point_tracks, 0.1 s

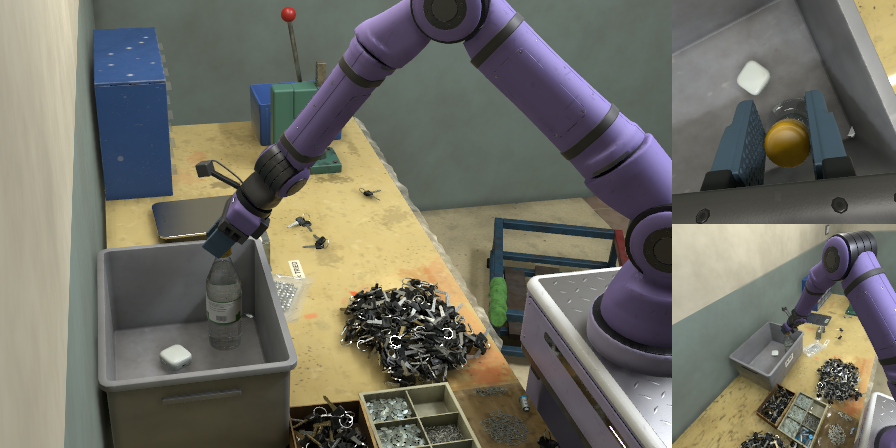R -212 31 1633, -65 65 40, 4 -48 87, 31. Camera 1060, 3 -87 -49
0: (257.0, 195.6, 1.586)
1: (213.2, 248.0, 1.611)
2: (217.7, 233.7, 1.655)

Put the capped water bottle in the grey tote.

0: (257.4, 197.5, 1.587)
1: (215.1, 245.2, 1.626)
2: (216.9, 239.5, 1.644)
